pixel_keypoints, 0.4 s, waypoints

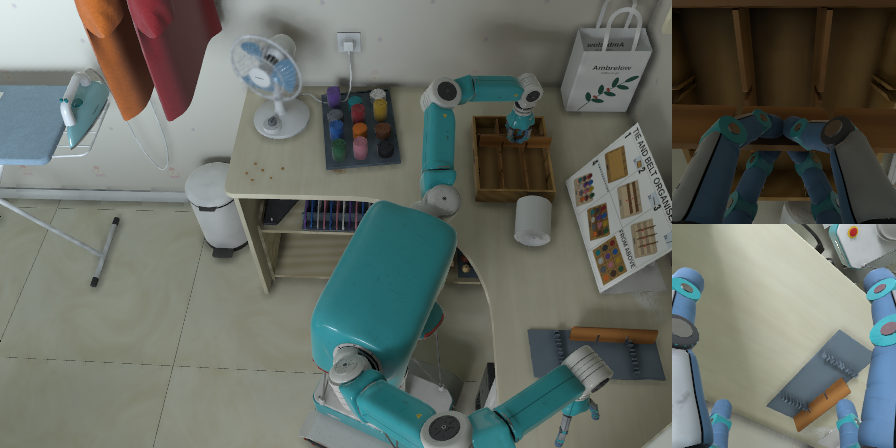R 479 395 1312, 6 58 81, 23 -80 55, 126, tips 0 -73 123, 72 0 123, 0 72 123, -72 0 123. L 583 -278 1990, 7 57 82, 76 -56 33, 3, tips 0 8 122, 9 0 122, 0 -9 123, -9 0 123. Base. Camera 1621, -7 -58 -81

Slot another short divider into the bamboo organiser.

R735743500t500500500m500500500r500500500 L682339512677377510674380512t500479486i470500473m499531474r533500471 B500500500
